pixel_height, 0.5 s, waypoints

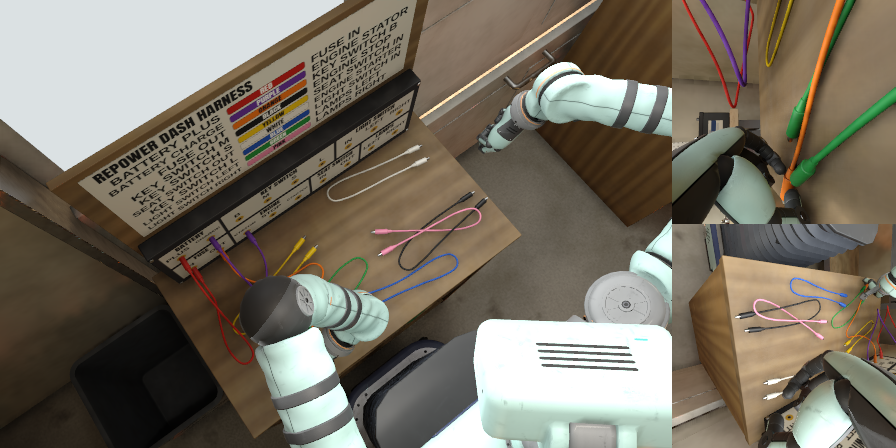R 292 909 489, -9 76 64, -55 50 -67, 10, tips 14 23 90, 14 56 91, 6 36 62. L -53 1073 31, 1 80 -60, 100 3 6, 10, tips 15 -23 90, 15 -56 91, 5 -36 62. Base. Camera 1075, 0 95 31, 100 0 0

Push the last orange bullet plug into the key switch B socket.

R489126165499500500501t500500500i501499500m500500500 L310377000500500500493t500496501i500505500m500500500 B500500500
